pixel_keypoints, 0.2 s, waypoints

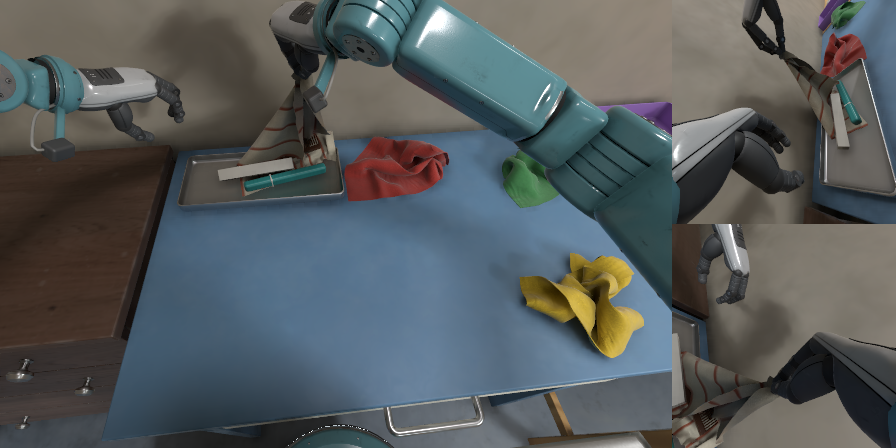R -57 -243 491, -6 9 99, -70 -71 2, 0, tips 15 39 124, 18 48 125, 4 48 126. L -293 -167 528, -2 25 97, -70 68 -19, 40, tips 15 -19 124, 21 -75 125, 4 -74 125. Base. Head -6 54. Camera 1263, 0 -58 -81

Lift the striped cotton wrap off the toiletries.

R458177499t502517493i501488495m501493496 L279275500310369499341333501t500500500i500499500m500500500
